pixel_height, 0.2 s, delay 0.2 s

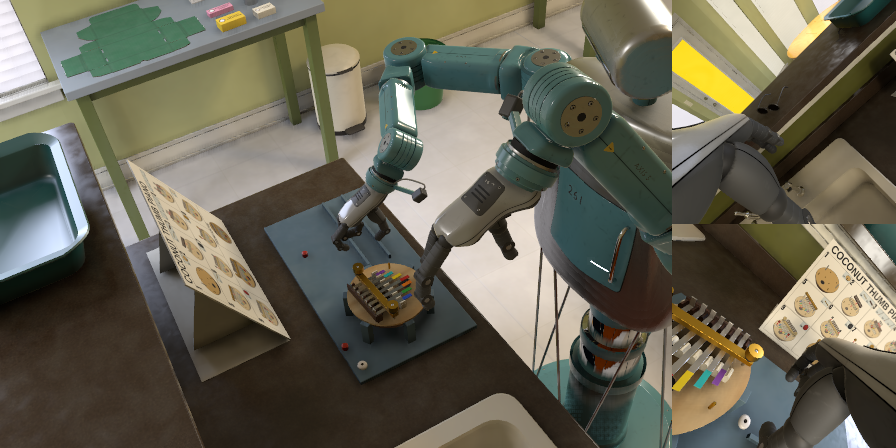R -78 1028 1028, 0 100 0, -94 0 -33, 36, tips 16 11 115, 16 81 114, 6 43 74. L 74 612 552, 0 100 0, 89 0 45, 96, tips 15 12 123, 21 -106 124, 4 -106 125. Base. Camera 1137, -9 68 73, 99 13 0

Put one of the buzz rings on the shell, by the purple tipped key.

R364258053500505500486t501509492i501492493m500500500 L466271525 B500500500
